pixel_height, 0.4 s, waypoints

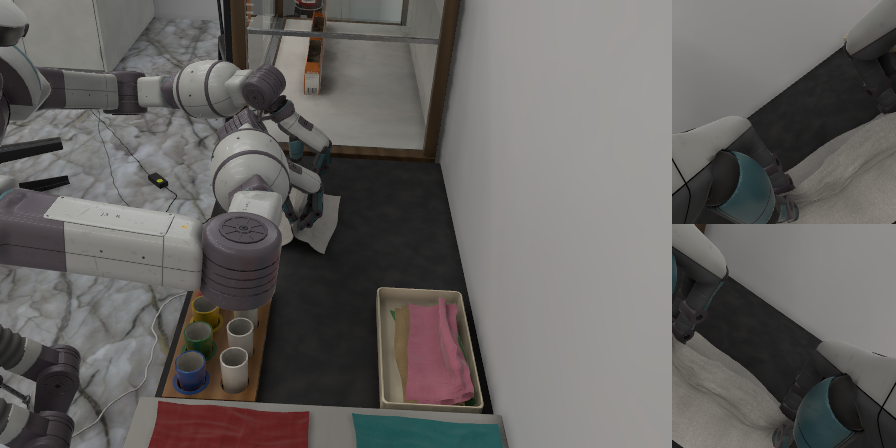R -39 859 1210, 1 100 0, 100 -1 1, 0, tips 19 46 153, 25 64 154, 6 62 154. L -24 859 1389, 1 100 -1, -99 1 14, 0, tips 23 -47 155, 31 -64 155, 6 -61 154. Base. Camera 927, 3 58 81, 100 -5 0

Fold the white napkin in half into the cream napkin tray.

R304208103501500500500t505526490i503482492m501492496 L314167103500500501500t502467486i497521490m501508496 B500500500
